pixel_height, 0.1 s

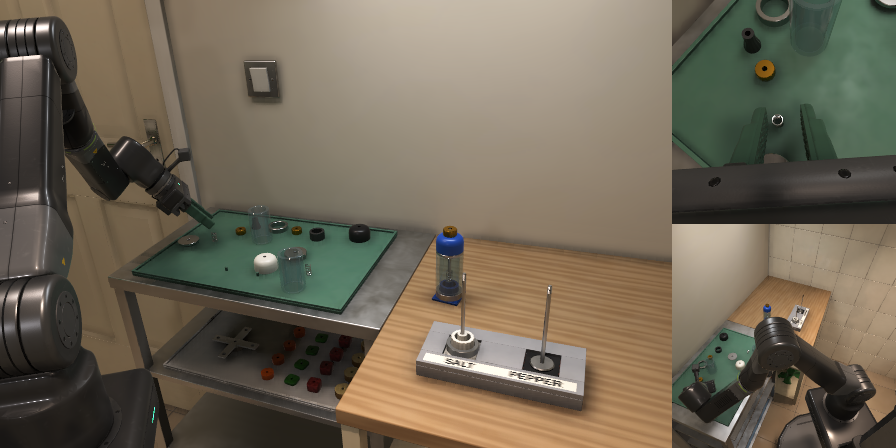R -338 534 1200, 60 78 18, 30 -1 -95, 29. Base. Camera 603, -3 43 90, 100 7 0

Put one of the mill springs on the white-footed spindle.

R205219064501503497500 B500500500
